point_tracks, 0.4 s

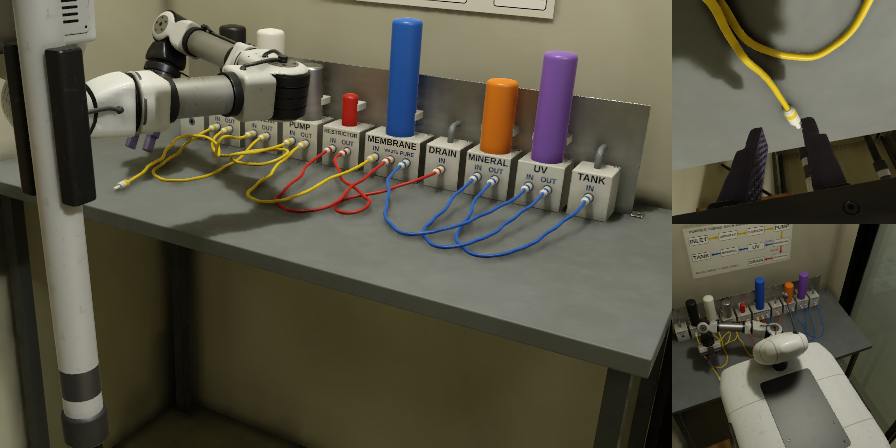R -366 -151 1491, -27 96 -10, 88 20 -43, 30. Base. Camera 479, 4 -93 -36
0: (157.8, 82.2, 1.503)
1: (129.0, 140.5, 1.501)
2: (149.7, 144.7, 1.480)
base: (0.000, 0.000, 0.000)

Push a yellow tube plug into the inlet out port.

0: (143.7, 86.6, 1.496)
1: (118.3, 146.5, 1.485)
2: (142.2, 149.5, 1.473)
